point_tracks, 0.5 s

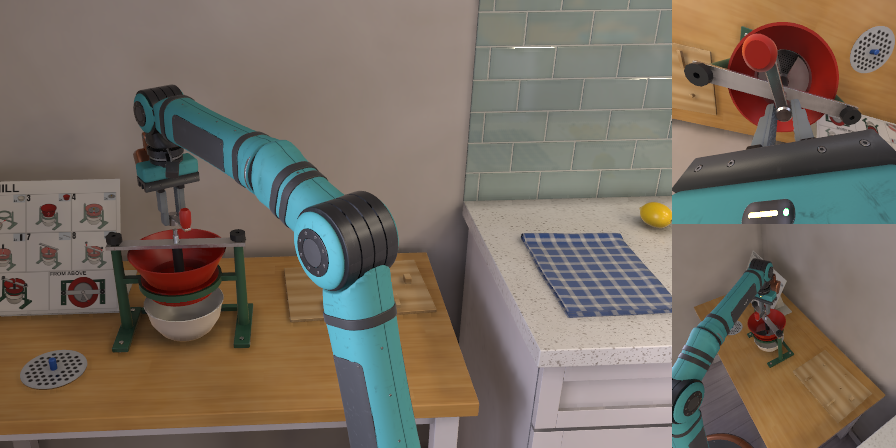R -329 -14 1475, 0 90 43, -84 24 -49, 21. Camera 902, 0 -90 -44
0: (165.7, 160.0, 1.424)
1: (181.4, 213.6, 1.485)
2: (162.0, 218.3, 1.465)

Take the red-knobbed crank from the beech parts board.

0: (166.8, 161.1, 1.425)
1: (177.5, 215.8, 1.482)
2: (168.1, 218.1, 1.472)
